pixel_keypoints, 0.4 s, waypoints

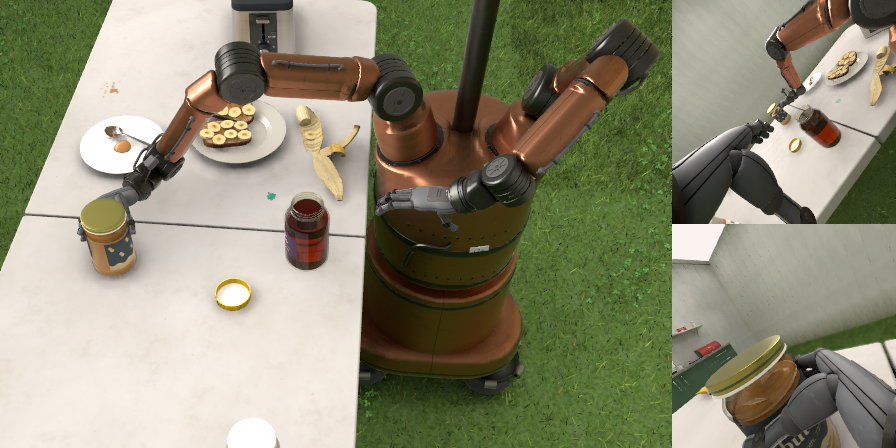R -471 15 1710, 5 85 -53, -100 1 -7, 81, tips 12 -15 101, 17 87 105, 3 82 106, -10 87 103. L 147 -9 1551, -23 57 79, 95 31 5, 81, tips 13 31 89, 18 -110 90, 4 -110 91, -10 -111 87. Camera 1399, 3 -66 -75

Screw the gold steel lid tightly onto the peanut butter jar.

R275438500296509500246510500t500497499i500503499m500503500r500501500 L599433500t500500500i500499500m500500500r500500500
